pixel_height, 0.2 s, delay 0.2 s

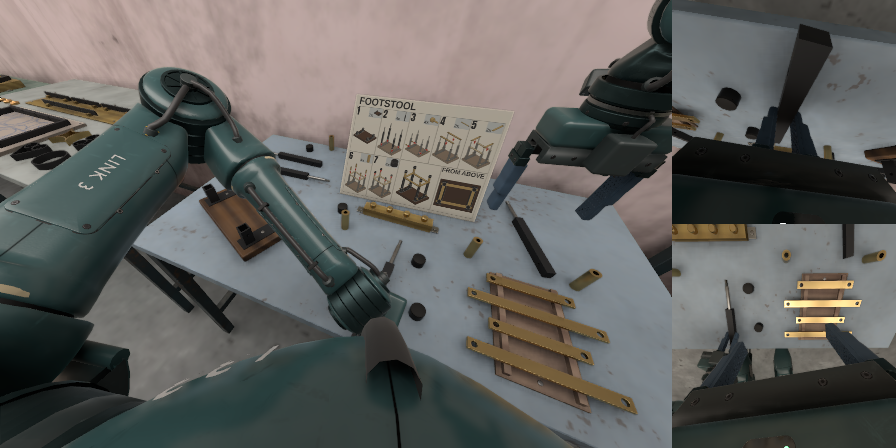R 291 213 244, 0 100 0, 98 0 -17, 110. L 80 441 216, 25 87 43, -87 1 49, 19. Base. Head 10 46. Camera 483, 0 72 70, 100 0 0

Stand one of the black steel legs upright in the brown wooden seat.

R540203271 L349255105492462471482
